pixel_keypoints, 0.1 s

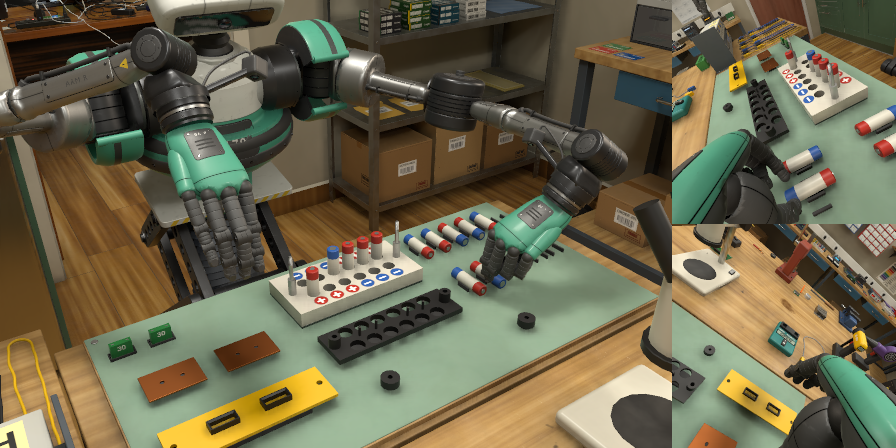R -121 19 762, 3 87 49, 52 40 -75, 96, tips 15 -12 123, 21 106 124, 4 106 125, -13 107 122, -28 104 102. L 249 71 1000, -10 75 65, 85 -27 45, 11, tips 15 -29 124, 15 -66 126, 6 -44 74, -9 -40 66, -21 -39 60. Base. Camera 1475, -3 -87 -49

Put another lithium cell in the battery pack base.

Rt500500500r500500500 L685491507669576507655585507t500500500i500500500m500500500r500500500l500500500 B500500500
